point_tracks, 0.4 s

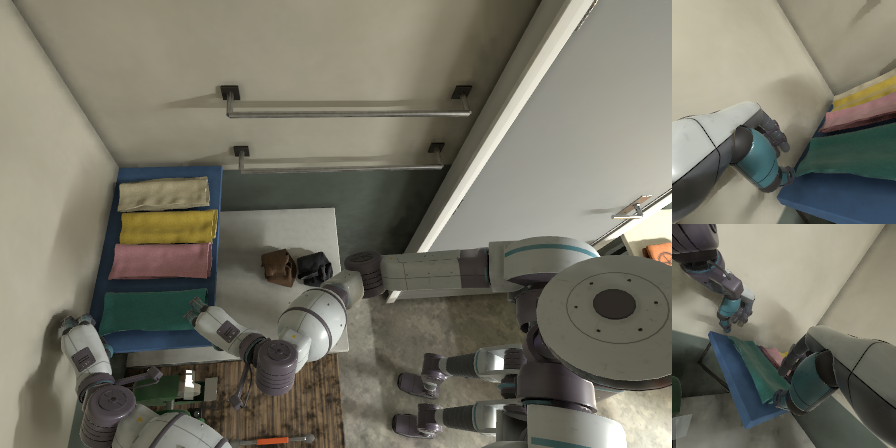R -317 237 966, -51 8 85, -60 -74 -29, 25, tips 22 35 154, 30 81 154, 6 81 154. L -565 255 934, -43 2 90, 50 84 23, 26, tips 21 -35 153, 30 -81 154, 6 -81 154. Base. Camera 2227, 8 -48 -87
0: (216.0, 329.1, 0.864)
1: (209.5, 328.0, 0.973)
2: (196.3, 315.3, 0.960)
3: (0.022, 0.035, 0.154)
4: (0.030, 0.081, 0.154)
5: (0.006, 0.081, 0.154)
10: (85.6, 346.3, 0.826)
11: (98.4, 340.5, 0.939)
12: (85.8, 325.2, 0.929)
13: (0.021, -0.035, 0.153)
14: (0.030, -0.081, 0.154)
15: (0.006, -0.081, 0.154)
base: (0.000, 0.000, 0.000)

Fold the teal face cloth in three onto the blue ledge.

0: (216.2, 327.8, 0.857)
1: (211.6, 329.0, 0.968)
2: (193.3, 311.1, 0.949)
3: (0.022, 0.025, 0.153)
4: (0.030, 0.091, 0.154)
5: (0.006, 0.091, 0.154)
10: (87.1, 345.0, 0.820)
11: (101.6, 341.9, 0.935)
12: (83.4, 319.8, 0.919)
13: (0.021, -0.023, 0.153)
14: (0.030, -0.092, 0.154)
15: (0.006, -0.092, 0.154)
base: (0.000, 0.000, -0.001)
